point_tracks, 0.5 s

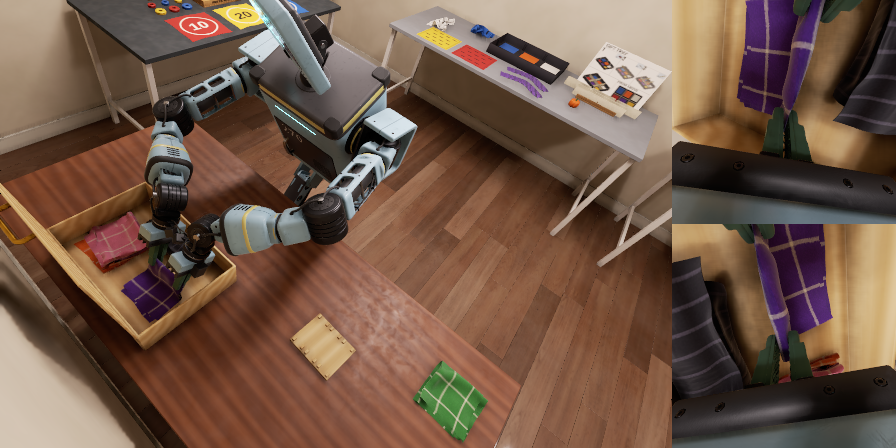R -516 102 1034, -39 83 40, -47 19 -86, 13. L -434 167 1001, -52 73 45, 48 -19 86, 4. Base. Camera 1005, 19 -62 -76
0: (163.5, 223.9, 0.987)
1: (159.9, 257.0, 1.048)
2: (149.7, 260.1, 1.020)
10: (193.4, 253.4, 0.947)
11: (182.0, 281.7, 1.011)
12: (174.6, 284.6, 0.990)
base: (0.000, 0.000, 0.000)

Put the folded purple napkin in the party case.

0: (163.5, 226.5, 0.992)
1: (161.8, 258.5, 1.058)
2: (153.6, 261.4, 1.037)
10: (192.7, 256.0, 0.952)
11: (183.9, 282.9, 1.022)
12: (177.8, 285.7, 1.006)
